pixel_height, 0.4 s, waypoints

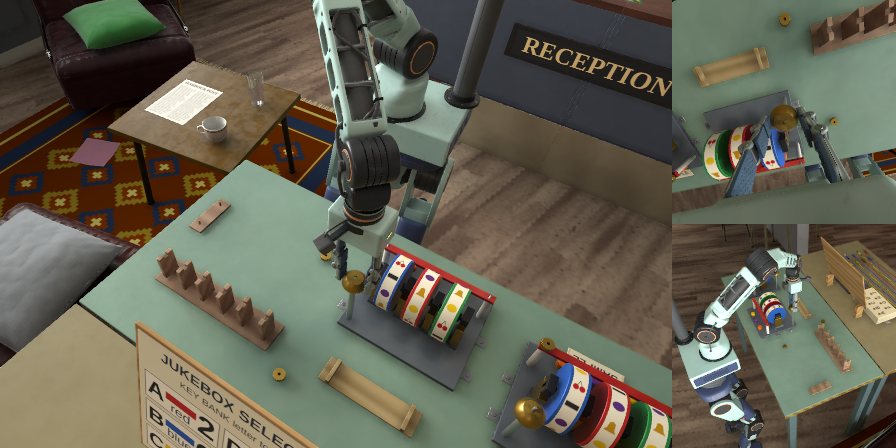R 69 688 461, 1 100 0, -85 1 53, 47. Base. Camera 855, 4 76 65, 100 -5 0

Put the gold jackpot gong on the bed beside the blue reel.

R354277160500500500491 B500500500
